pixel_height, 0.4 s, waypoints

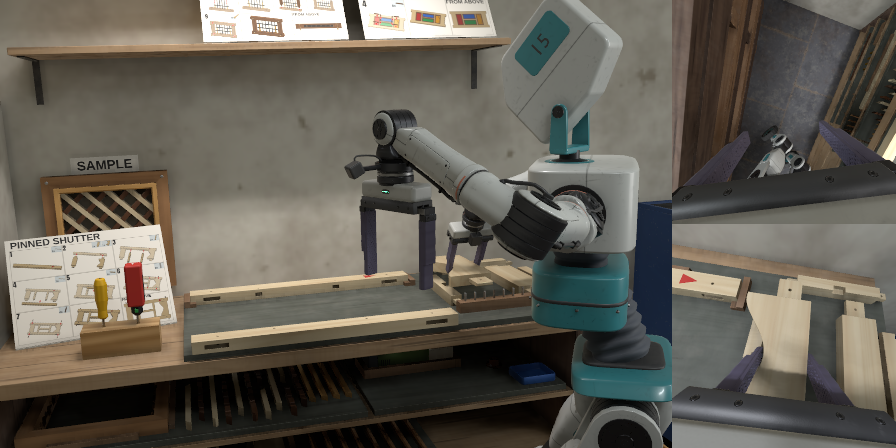R 367 525 1971, -9 88 46, 98 -1 21, 78. L 97 313 1144, 0 100 0, -64 0 77, 128. Base. Camera 620, -1 19 98, 100 4 0

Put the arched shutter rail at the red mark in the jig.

R416275092500499501490 L396274306500500500500 B500500500
